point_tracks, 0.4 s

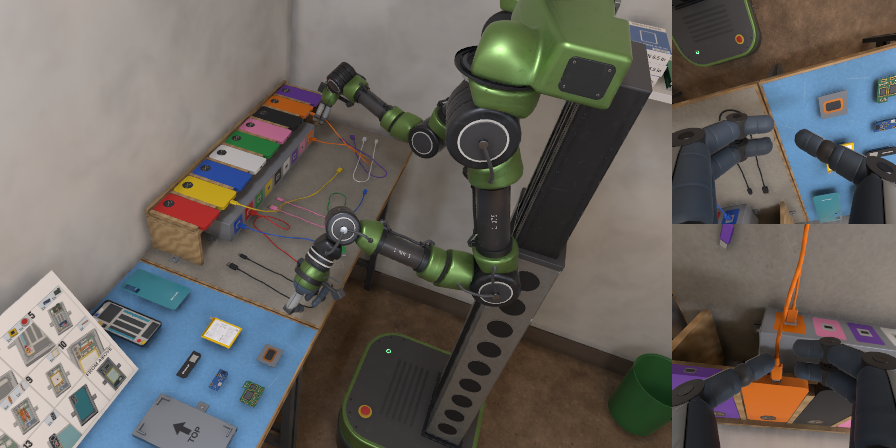R -63 -373 1775, -41 58 70, -15 71 -68, 16, tips 0 -17 130, 12 16 131, -12 16 130. L -70 191 1172, -16 70 69, -66 44 -61, 19, tips 0 18 129, 12 -17 131, -12 -17 131. Base. Camera 1063, 9 -73 -68
0: (331.1, 90.5, 1.691)
1: (318.0, 113.8, 1.788)
2: (316.2, 119.6, 1.763)
3: (0.000, -0.017, 0.130)
4: (0.012, 0.016, 0.131)
5: (-0.012, 0.016, 0.130)
10: (311.5, 272.6, 1.089)
11: (298.8, 310.1, 1.161)
12: (310.4, 301.2, 1.184)
13: (0.000, 0.018, 0.129)
14: (0.012, -0.017, 0.131)
15: (-0.012, -0.017, 0.131)
base: (0.000, 0.000, 0.000)

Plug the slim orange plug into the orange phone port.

0: (329.1, 90.1, 1.690)
1: (316.3, 113.6, 1.786)
2: (314.6, 119.5, 1.762)
5: (-0.012, 0.017, 0.131)
10: (311.5, 272.6, 1.089)
11: (298.8, 310.1, 1.161)
12: (310.3, 301.2, 1.184)
13: (0.000, 0.018, 0.130)
14: (0.012, -0.018, 0.131)
